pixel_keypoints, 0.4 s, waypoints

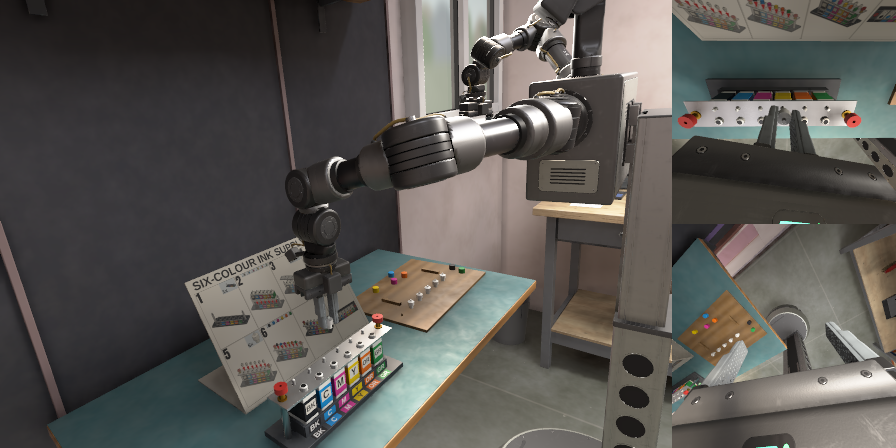R 496 -308 1487, 10 95 29, 89 -22 41, 110. L -16 200 880, 11 95 29, 81 -25 52, 17. Base. Camera 606, -10 -95 -28

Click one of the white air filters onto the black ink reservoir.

R638317500 L451602401465682405453692403 B500500500
